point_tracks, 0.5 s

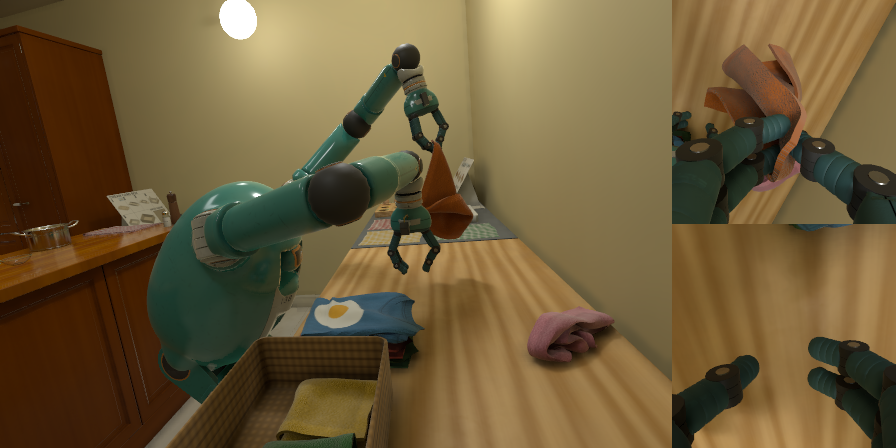R 186 98 854, 15 95 27, -94 5 33, 32, tips 0 -25 146, 12 24 146, -12 24 147. L 258 -205 951, 34 94 8, 94 -34 6, 0, tips 0 9 146, 12 -4 147, -12 -3 147. Base. Camera 1156, -12 -98 -18
0: (409.2, 216.0, 0.821)
1: (425.1, 264.6, 0.845)
2: (402.7, 264.9, 0.863)
3: (0.000, -0.025, 0.146)
4: (0.012, 0.024, 0.146)
5: (-0.012, 0.024, 0.147)
10: (418.9, 100.8, 0.941)
11: (436.9, 143.7, 0.952)
12: (429.9, 146.2, 0.950)
13: (0.000, 0.009, 0.146)
14: (0.012, -0.004, 0.147)
15: (-0.012, -0.003, 0.147)
base: (0.000, 0.000, 0.000)

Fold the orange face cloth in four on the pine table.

0: (409.2, 216.0, 0.821)
1: (425.2, 264.6, 0.845)
2: (402.6, 264.9, 0.863)
3: (0.000, -0.026, 0.145)
10: (418.9, 100.8, 0.941)
11: (436.9, 143.7, 0.951)
12: (429.9, 146.2, 0.950)
13: (0.000, -0.010, 0.137)
14: (0.012, 0.010, 0.140)
15: (-0.012, 0.010, 0.141)
